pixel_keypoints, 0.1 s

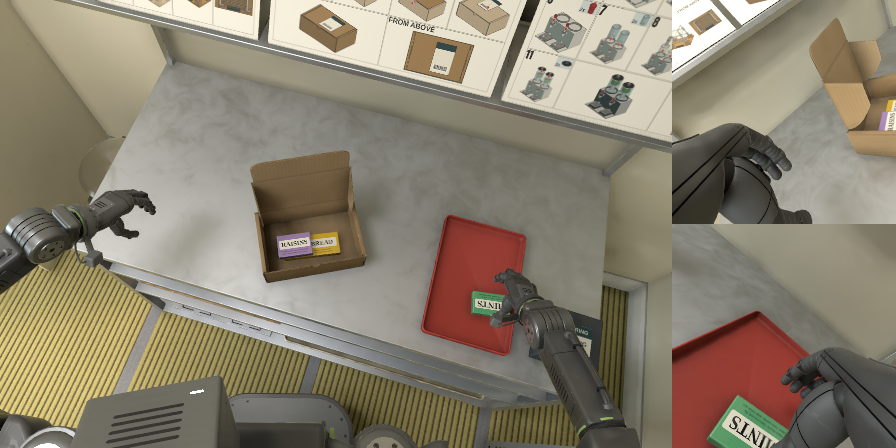R 354 159 1057, -15 37 92, 17 -91 39, 69, tips 12 -2 105, 18 80 106, 4 80 105, -10 81 102, -23 81 89. L -379 -5 946, 21 31 93, -48 86 -19, 39, tips 13 -13 104, 18 -65 105, 3 -66 106, -11 -66 103, -23 -68 92. Base. Camera 1829, 2 -39 -92

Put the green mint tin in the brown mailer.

R681595539655644536656587535t500500500i500499500m500499500r500500500l500500500 L266462500297516500316473501t500500500i500500500m500500500r500500500l499500500 B500500500
